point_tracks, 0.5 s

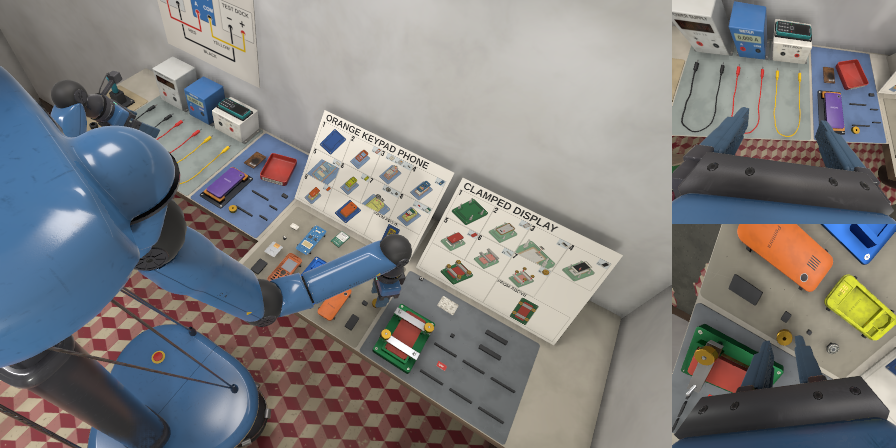R 116 194 1148, -8 60 80, -20 -79 58, 32. L -552 -285 1221, 35 7 94, 78 54 -33, 94. Base. Camera 1879, 8 -60 -80
0: (386.2, 272.7, 1.052)
1: (380.7, 304.0, 1.133)
2: (375.8, 286.9, 1.162)
10: (105.9, 109.4, 1.109)
11: (154.2, 132.4, 1.202)
12: (129.1, 113.9, 1.240)
base: (0.000, 0.000, 0.000)

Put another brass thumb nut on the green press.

0: (383.2, 279.2, 1.077)
1: (378.4, 309.2, 1.159)
2: (373.6, 292.3, 1.188)
10: (105.8, 109.4, 1.109)
11: (154.2, 132.3, 1.203)
12: (129.1, 113.8, 1.240)
